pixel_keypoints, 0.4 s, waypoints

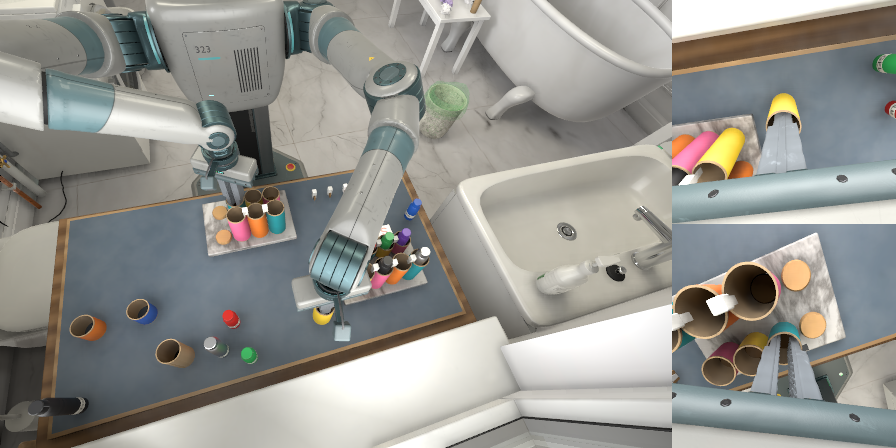R -253 -57 815, -11 47 88, -97 -25 2, 12. L -24 175 679, -11 47 88, -96 19 -22, 0. Base. Camera 778, 11 -47 -88

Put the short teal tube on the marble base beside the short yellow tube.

R391423502405467502396463502 L493597500479625497496619503 B500500500
